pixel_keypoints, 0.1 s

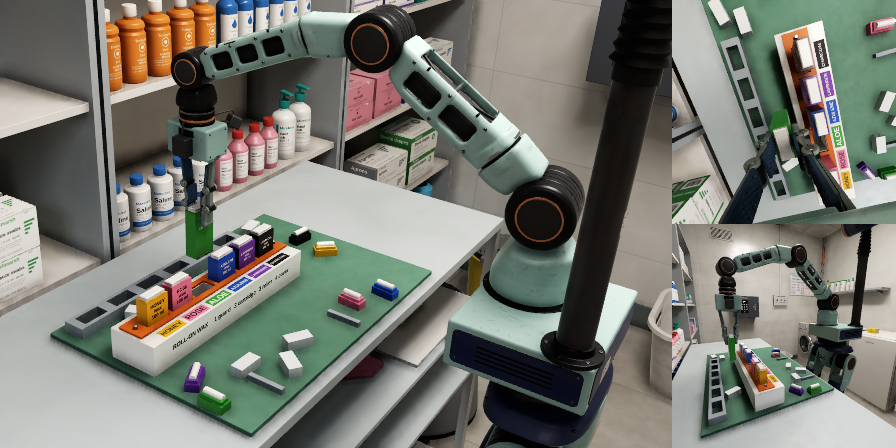R -260 -22 1516, -6 89 45, 84 28 -46, 24. Base. Camera 847, 6 -90 -44

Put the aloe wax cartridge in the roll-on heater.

R354406468351494466360498473 B500500500
